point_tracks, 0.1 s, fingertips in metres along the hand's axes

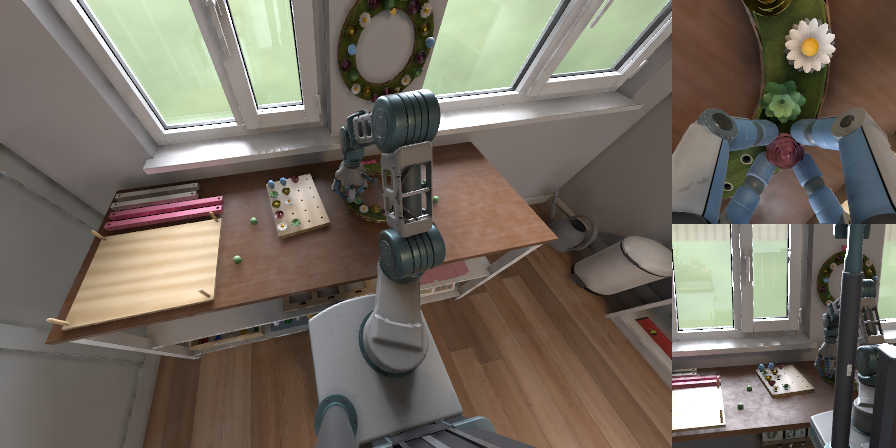R 53 -117 893, 0 56 83, -100 7 -5, 26, tips 0 -21 156, 22 0 156, 0 24 156, -23 0 156. Base. Camera 1490, 0 -57 -82
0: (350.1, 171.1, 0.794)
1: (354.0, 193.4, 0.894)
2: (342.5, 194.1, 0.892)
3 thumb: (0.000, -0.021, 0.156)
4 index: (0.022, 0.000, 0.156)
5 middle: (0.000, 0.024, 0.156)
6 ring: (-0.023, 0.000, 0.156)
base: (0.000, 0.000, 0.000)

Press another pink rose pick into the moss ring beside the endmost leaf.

0: (349.9, 170.9, 0.794)
1: (352.1, 193.5, 0.894)
2: (344.4, 194.1, 0.892)
3 thumb: (0.000, 0.000, 0.145)
4 index: (-0.009, 0.000, 0.137)
5 middle: (0.000, -0.009, 0.137)
6 ring: (0.009, 0.000, 0.136)
